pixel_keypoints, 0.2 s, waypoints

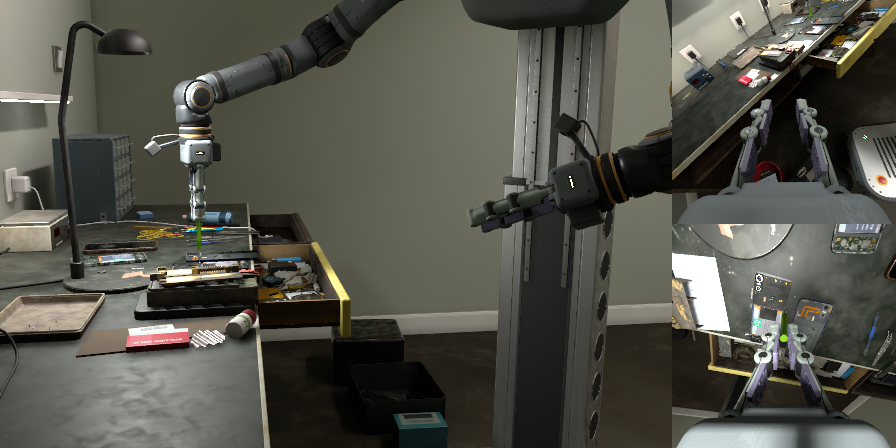R -281 -27 1344, 0 98 18, -39 -16 90, 9. L 202 -8 876, -83 29 47, 54 17 83, 32. Camera 1081, 0 -99 -17

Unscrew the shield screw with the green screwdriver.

R360387500363477503361475497 L740447500657495500643484500
